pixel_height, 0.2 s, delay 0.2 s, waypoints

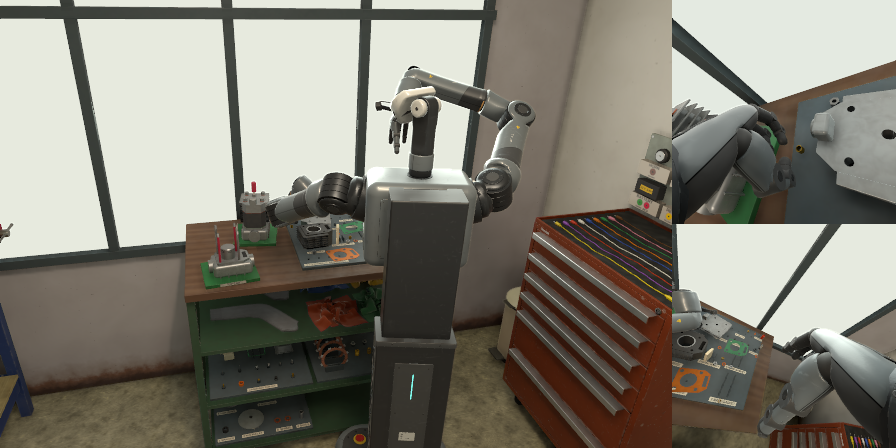R 212 491 1673, 0 100 0, 3 0 100, 96, tips 17 -13 122, 29 106 123, 6 107 125, -18 107 121. L -180 912 1935, 0 100 -1, 73 -1 -68, 8, tips 17 -29 108, 25 -64 109, 6 -44 74, -13 -40 66. Camera 957, 1 43 90, 100 -2 0

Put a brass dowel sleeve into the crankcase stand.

R394144466 L288222041501501500501t500500499i500499500m500500500r500501501
